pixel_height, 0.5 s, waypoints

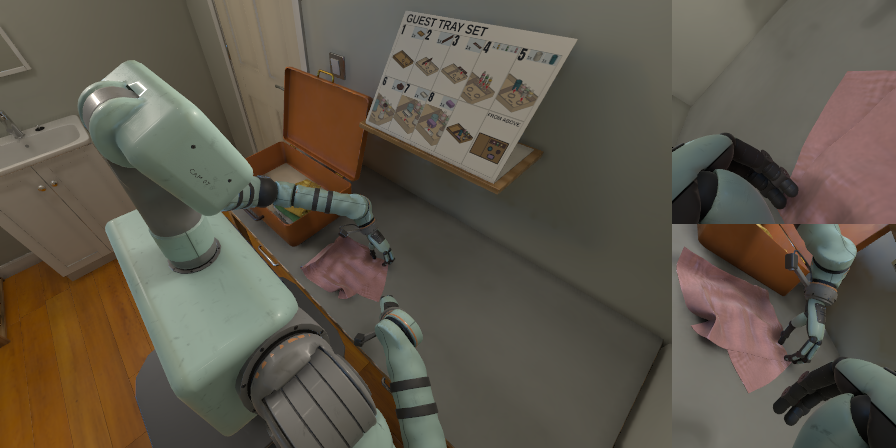R 77 750 377, 1 99 10, 8 -11 99, 40, tips 13 13 104, 18 66 105, 4 66 105. L 88 823 620, 1 100 -1, -76 1 64, 28, tips 12 -18 104, 18 -58 105, 4 -58 105. Base. Camera 836, -5 72 69, 100 7 0

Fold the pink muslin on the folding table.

R385317086500500500501t500500500i500500500m500500500 L379260007499500500472t504464488i499523493m500514496 B500500500
